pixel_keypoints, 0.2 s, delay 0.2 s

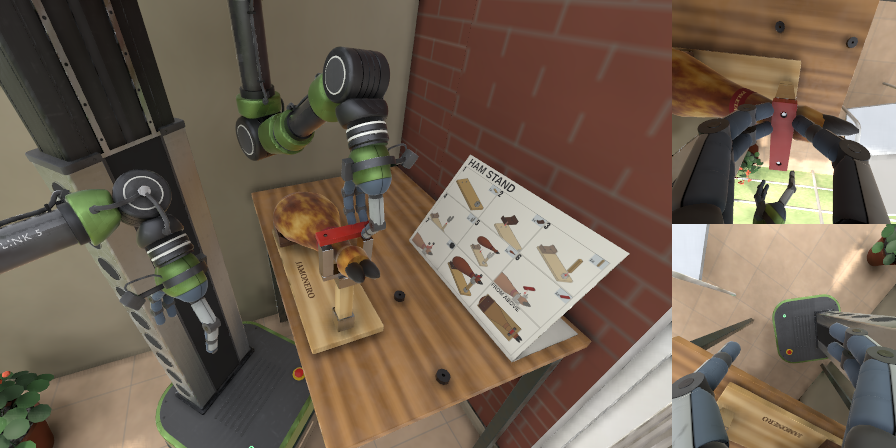R -257 181 557, -13 87 48, -86 -34 38, 98, tips 0 -58 145, 12 57 147, -12 57 147. L 46 1 558, -3 76 65, 34 62 -70, 19, tips 0 18 144, 12 -19 146, -12 -19 146. Base. Camera 646, 0 -79 -61

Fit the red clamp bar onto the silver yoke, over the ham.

R345572500375677502331632498t500500500i500500500m500500499 L531421518528514525522501506t500488496i500515495m500514495 B500500500
